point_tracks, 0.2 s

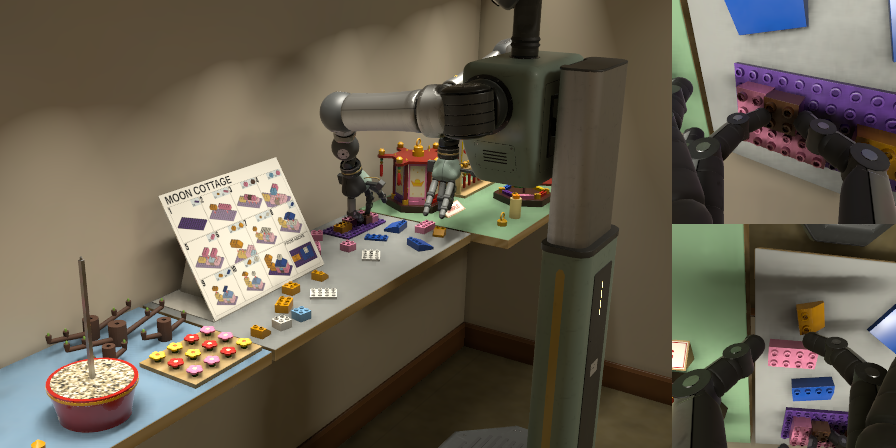R 310 -47 2486, -1 95 33, -42 29 -86, 31, tips 0 -26 145, 23 101 130, 0 24 146, -23 103 129. L 79 -30 2543, 23 78 58, -54 60 -58, 19, tips 0 17 144, 23 -79 144, 0 -19 147, -23 -79 144. Base. Camera 1603, 0 -95 -32
0: (446.6, 165.4, 2.447)
1: (447.5, 204.0, 2.508)
2: (441.7, 209.0, 2.464)
3: (0.000, -0.026, 0.145)
4: (0.023, 0.101, 0.130)
5: (0.000, 0.024, 0.146)
6: (-0.023, 0.103, 0.129)
10: (353.4, 179.2, 2.473)
11: (359.0, 216.7, 2.532)
12: (366.0, 208.7, 2.554)
13: (0.000, 0.017, 0.144)
14: (0.023, -0.079, 0.144)
15: (0.000, -0.019, 0.147)
16: (-0.023, -0.079, 0.144)
base: (0.000, 0.000, 0.000)

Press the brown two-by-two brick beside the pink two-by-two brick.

3: (0.000, -0.025, 0.145)
4: (0.023, 0.103, 0.129)
5: (0.000, 0.024, 0.147)
6: (-0.023, 0.102, 0.128)
10: (353.6, 181.0, 2.475)
11: (360.6, 216.8, 2.538)
12: (364.9, 211.9, 2.552)
13: (0.000, -0.011, 0.129)
14: (0.023, -0.078, 0.144)
15: (0.000, 0.030, 0.111)
16: (-0.023, -0.078, 0.145)
